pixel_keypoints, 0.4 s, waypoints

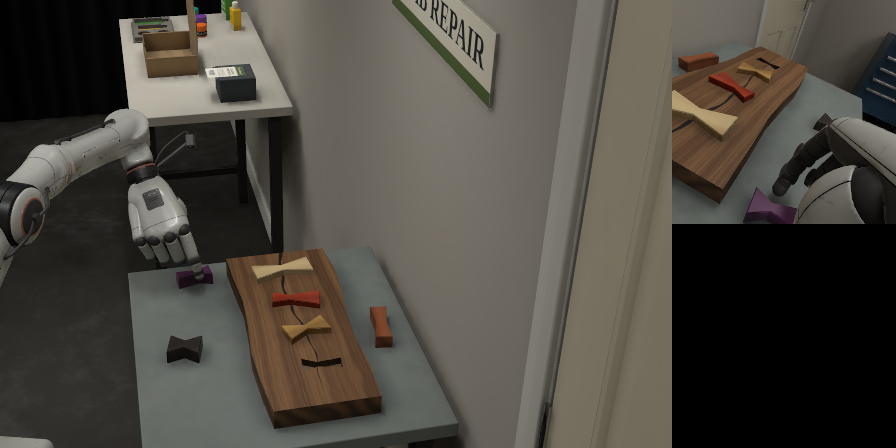R -293 84 1941, 24 80 56, 29 48 -82, 19, tips 30 37 177, 30 97 178, 8 57 91, -14 54 83, -30 53 77. Base. Camera 1090, 1 -86 -50

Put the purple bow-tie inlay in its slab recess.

R337497503355559504359576502t500500500i499500500m500500500r500499500l501500500
